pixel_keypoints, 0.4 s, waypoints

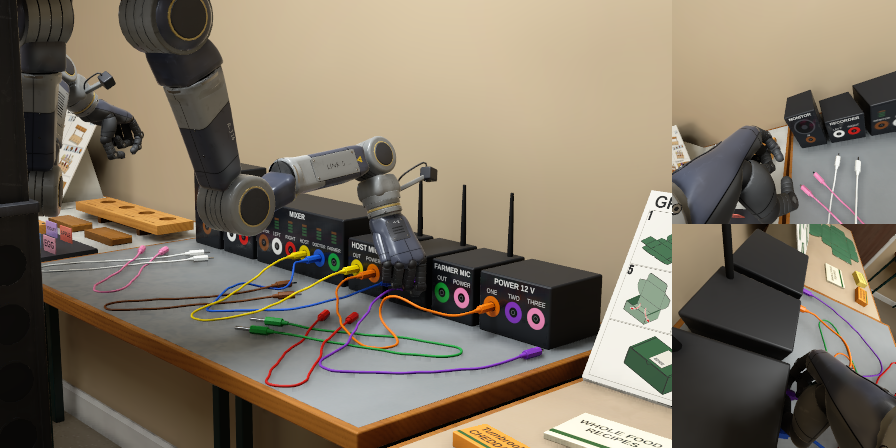R 121 116 1781, 1 87 50, 42 45 -79, 0, tips 15 36 105, 19 58 108, 6 45 63, -10 43 56, -22 42 51. L -430 -136 2133, 25 94 22, -47 32 -82, 12, tips 17 -28 106, 17 -66 108, 6 -43 74, -10 -40 66, -21 -39 60. Base. Camera 504, 0 -98 -20

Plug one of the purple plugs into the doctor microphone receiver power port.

R574506503569592503575600503t506522485i505477483m500500500r500500500l500500500 L277317501288405500300398502t500501500i500501500m500500501r500500499l500500499 B500500500
